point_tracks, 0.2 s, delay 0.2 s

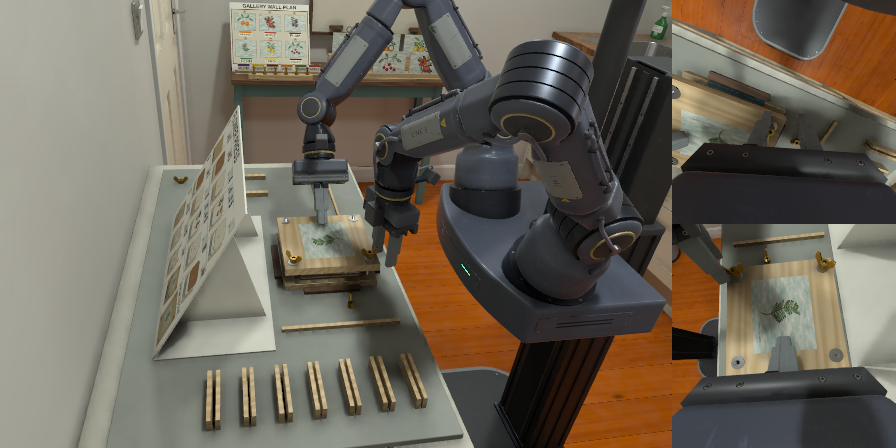R -29 -11 1098, 5 100 -3, -98 4 -18, 0. L 91 55 1000, -7 84 53, 47 50 -73, 37. Base. Camera 656, 7 -84 -53
0: (318.4, 159.8, 1.102)
1: (325.8, 217.3, 1.100)
2: (316.2, 217.7, 1.096)
10: (391.5, 197.0, 0.936)
11: (391.6, 260.8, 0.979)
12: (375.4, 244.5, 1.020)
base: (0.000, 0.000, 0.000)

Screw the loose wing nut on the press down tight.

0: (318.3, 161.4, 1.103)
1: (325.7, 218.9, 1.101)
2: (316.1, 219.3, 1.097)
10: (389.3, 204.8, 0.912)
11: (392.0, 268.8, 0.959)
12: (370.9, 253.7, 0.994)
